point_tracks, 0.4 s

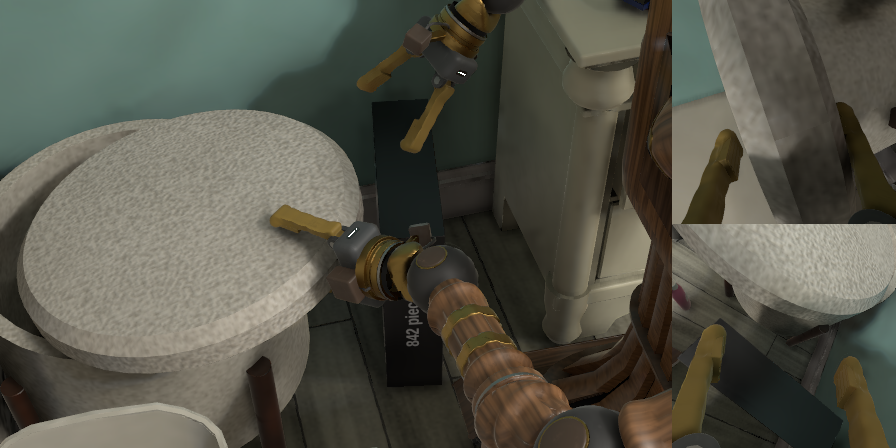R 69 -142 1280, -59 68 43, -45 -72 52, 100. L -40 30 1167, -71 -13 70, 36 77 52, 83. Camera 1281, -6 -70 -71
0: (450.1, 39.3, 1.228)
1: (412.8, 143.5, 1.248)
2: (367.2, 80.5, 1.311)
10: (377.0, 265.8, 1.083)
11: (317.4, 281.9, 1.194)
12: (283.3, 214.1, 1.140)

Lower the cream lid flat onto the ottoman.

0: (450.2, 39.1, 1.227)
1: (412.8, 143.3, 1.248)
2: (367.2, 80.2, 1.310)
10: (389.9, 291.6, 1.109)
11: (330.8, 311.3, 1.222)
12: (295.2, 233.2, 1.161)
